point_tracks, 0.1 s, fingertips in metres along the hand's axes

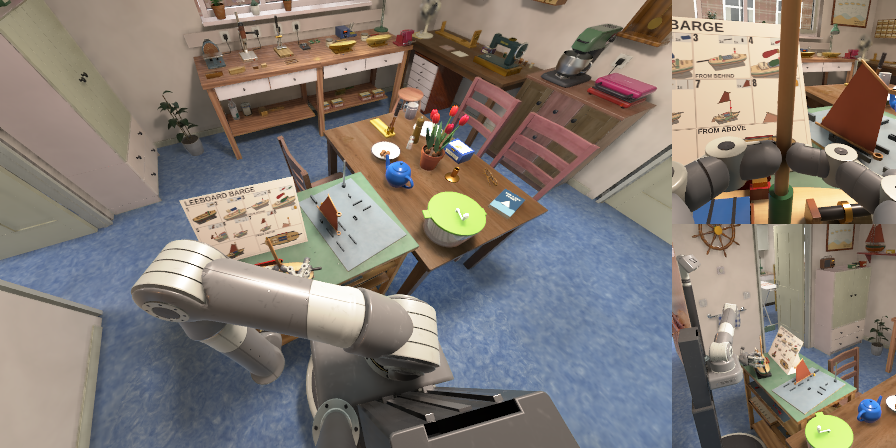R -192 146 769, 0 -82 57, 100 0 0, 3, tips 0 -14 158, 30 95 176, 0 12 161, -30 95 176. Camera 871, 0 -58 -82
0: (273.9, 301.4, 0.701)
1: (275.8, 265.7, 0.769)
2: (282.5, 265.7, 0.769)
3 thumb: (0.000, -0.014, 0.158)
4 index: (0.030, 0.095, 0.176)
5 middle: (0.000, 0.012, 0.161)
6 ring: (-0.030, 0.095, 0.176)

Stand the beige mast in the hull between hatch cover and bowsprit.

0: (273.9, 301.3, 0.701)
1: (276.3, 265.6, 0.769)
2: (282.1, 265.5, 0.769)
3 thumb: (0.000, 0.001, 0.148)
5 middle: (0.000, -0.011, 0.145)
